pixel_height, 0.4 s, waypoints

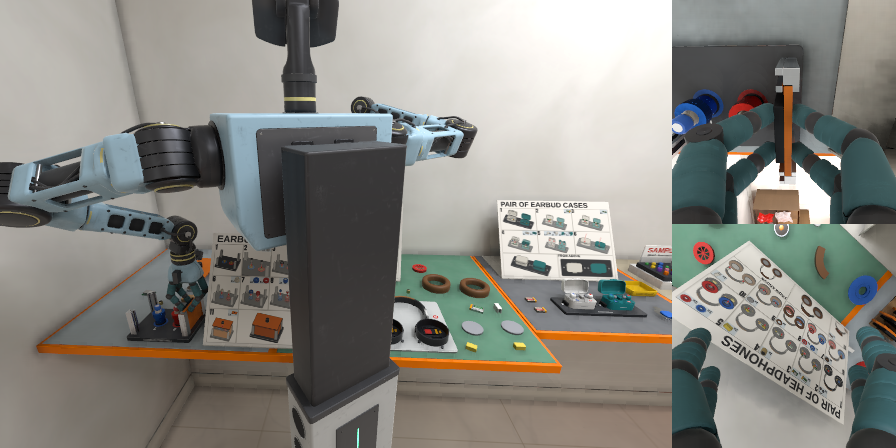R 87 211 1053, 0 100 0, -85 0 -53, 112, tips 19 -66 131, 19 66 131, -19 66 131, -19 -66 131. L -410 510 735, -3 100 -1, 100 3 -7, 7, tips 19 11 130, 19 -13 131, -19 -12 131, -19 12 130. Base. Camera 590, 0 35 94, 100 0 0

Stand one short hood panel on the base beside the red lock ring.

R360175380i500500500 L189302080500500499507t500505500i500495500m500495500r500505500 B500500500
